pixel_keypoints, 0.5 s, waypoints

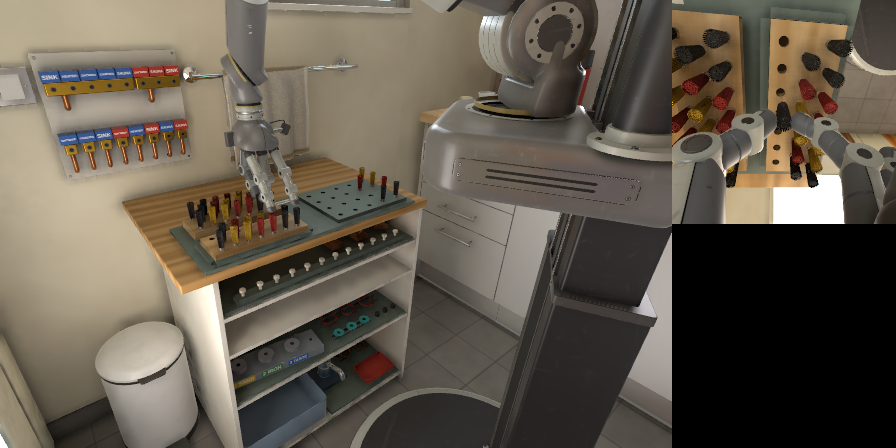R -186 -79 962, 3 91 41, 62 31 -72, 12, tips 0 -19 176, 30 110 167, 0 16 178, -30 111 168. Base. Camera 485, 1 -89 -45

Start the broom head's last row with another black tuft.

R369393432376469431379473439t500503499i500500500m500494498r500500500 B500500500
